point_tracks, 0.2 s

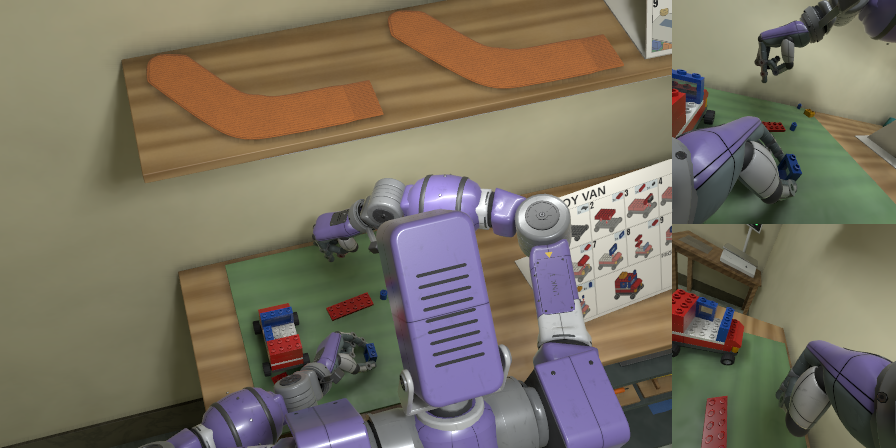R -9 67 1774, 0 60 80, -97 -19 14, 0, tips 21 44 80, 17 48 124, 6 43 74, -10 40 66. L 63 262 1728, 78 20 59, 25 77 -58, 15, tips 15 -27 124, 15 -68 125, 7 -45 63, -10 -43 56. Base. Camera 2361, 0 -59 -81
0: (330.6, 220.6, 1.678)
1: (335.5, 256.5, 1.773)
2: (326.1, 254.6, 1.776)
3: (0.021, 0.044, 0.080)
4: (0.017, 0.048, 0.124)
5: (0.006, 0.043, 0.074)
6: (-0.010, 0.040, 0.066)
10: (318.9, 347.3, 1.657)
11: (368.8, 361.6, 1.718)
12: (364.1, 346.6, 1.738)
13: (0.015, -0.027, 0.124)
14: (0.015, -0.068, 0.125)
15: (0.007, -0.045, 0.063)
16: (-0.010, -0.043, 0.056)
base: (0.000, 0.000, 0.000)

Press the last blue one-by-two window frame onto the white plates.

0: (330.6, 220.7, 1.678)
1: (335.5, 256.5, 1.773)
2: (326.1, 254.6, 1.776)
3: (0.022, 0.044, 0.080)
4: (0.017, 0.048, 0.125)
5: (0.007, 0.043, 0.074)
10: (318.4, 348.3, 1.659)
11: (367.3, 359.1, 1.724)
12: (364.6, 350.3, 1.736)
13: (0.016, -0.038, 0.121)
14: (0.016, -0.056, 0.122)
16: (-0.010, -0.042, 0.056)
